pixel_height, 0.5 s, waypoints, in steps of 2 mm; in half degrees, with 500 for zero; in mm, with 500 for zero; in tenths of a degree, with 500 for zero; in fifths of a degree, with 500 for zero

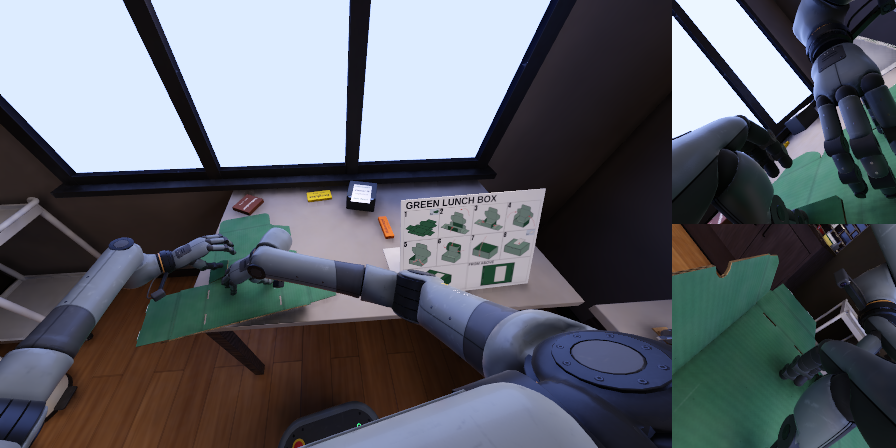R -271 633 351, -9 98 17, -97 -5 -24, 96, tips 16 -12 122, 28 97 126, 6 102 125, -18 103 121. L -360 591 427, 45 81 37, -64 59 -50, 46, tips 17 -15 123, 26 -77 125, 6 -78 124, -15 -78 121. Base. Head -14 46. Camera 1429, 0 72 70, 100 0 0

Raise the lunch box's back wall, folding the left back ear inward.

R252287387500500497485t501505502i500504499m500499500r500500500 L213257423481522528472t500483497i499512498m500509499r500507500 B500500500
